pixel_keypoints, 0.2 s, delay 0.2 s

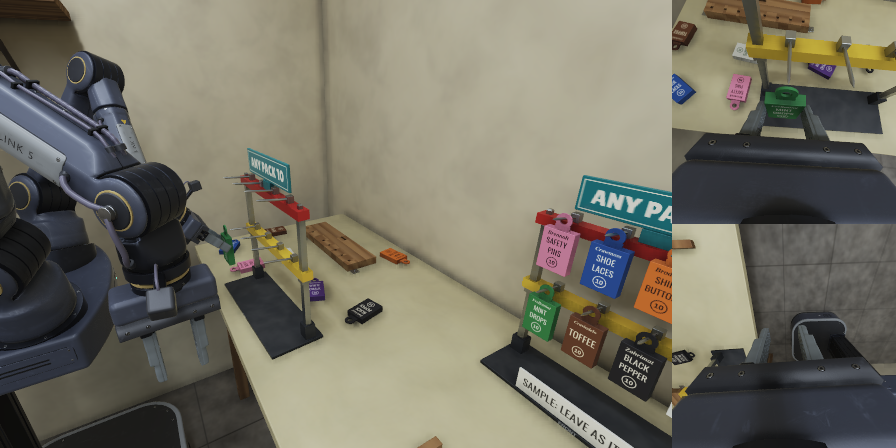R -201 180 456, 2 92 38, -84 22 -49, 40. L -302 50 926, 61 50 61, 54 31 -78, 50. Base. Camera 559, -2 -92 -38

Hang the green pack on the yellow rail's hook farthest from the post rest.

R327586500 L359492517400531520394519512 B500500500
